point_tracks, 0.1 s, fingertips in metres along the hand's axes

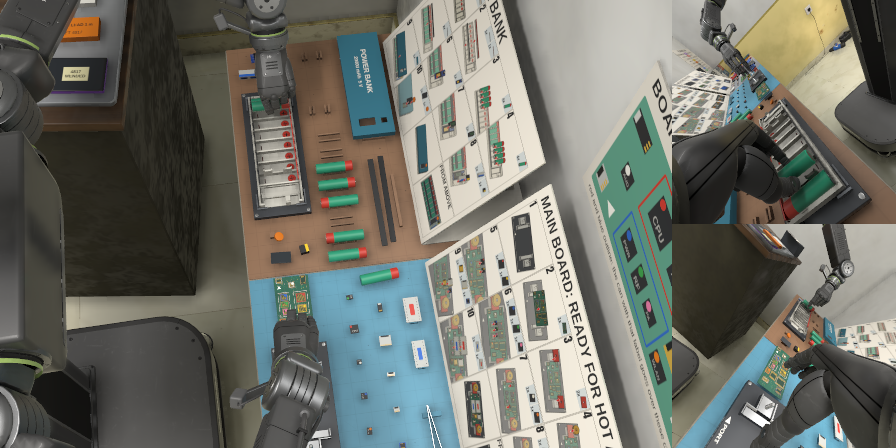R -72 197 1229, -1 40 92, -7 -91 40, 81, tips 13 -10 103, 18 89 104, 3 90 105, -11 90 102, -24 88 86. L -118 -214 1446, -1 40 92, -14 -91 40, 7, tips 12 -25 104, 13 -51 105, 6 -38 53, -9 -35 47, -18 -35 43. Base. Camera 2140, 1 -40 -92
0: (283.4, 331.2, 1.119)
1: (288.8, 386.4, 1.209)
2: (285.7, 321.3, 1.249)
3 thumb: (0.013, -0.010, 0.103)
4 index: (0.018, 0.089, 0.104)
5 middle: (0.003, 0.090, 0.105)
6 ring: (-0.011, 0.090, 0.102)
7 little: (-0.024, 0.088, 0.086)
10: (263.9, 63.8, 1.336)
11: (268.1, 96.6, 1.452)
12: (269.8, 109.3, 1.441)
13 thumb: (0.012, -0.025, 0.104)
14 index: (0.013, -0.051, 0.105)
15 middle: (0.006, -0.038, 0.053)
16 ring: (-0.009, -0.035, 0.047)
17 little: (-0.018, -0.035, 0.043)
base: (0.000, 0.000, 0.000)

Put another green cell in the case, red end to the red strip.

0: (283.1, 331.3, 1.118)
1: (288.5, 386.4, 1.208)
2: (285.4, 321.3, 1.248)
10: (263.8, 64.1, 1.338)
11: (268.0, 98.5, 1.452)
12: (269.1, 108.0, 1.444)
13 thumb: (0.014, -0.041, 0.100)
14 index: (0.015, -0.037, 0.100)
16 ring: (-0.009, -0.036, 0.047)
base: (0.000, 0.000, -0.001)
